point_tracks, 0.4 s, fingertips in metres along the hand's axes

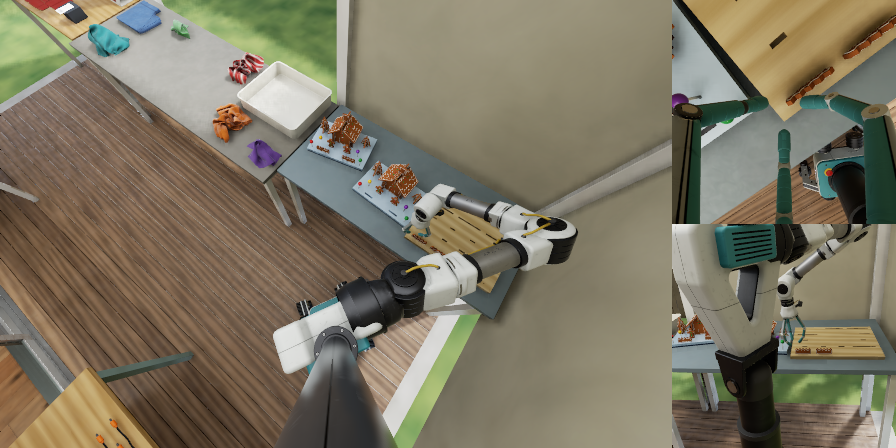R 376 29 1177, 14 31 94, -26 93 -26, 41, tips 0 -27 200, 24 14 199, -23 14 200. Base. Camera 1186, -1 -36 -93
0: (418.4, 221.1, 1.064)
1: (415.2, 223.1, 1.185)
2: (412.9, 235.1, 1.169)
3 thumb: (0.000, -0.027, 0.200)
4 index: (0.024, 0.014, 0.199)
5 middle: (-0.023, 0.014, 0.200)
base: (0.000, 0.000, 0.000)

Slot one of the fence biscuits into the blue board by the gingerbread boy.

0: (429.8, 227.5, 1.073)
1: (424.0, 231.3, 1.193)
2: (417.8, 241.0, 1.176)
3 thumb: (0.000, -0.027, 0.199)
4 index: (0.023, 0.013, 0.199)
5 middle: (-0.023, 0.014, 0.199)
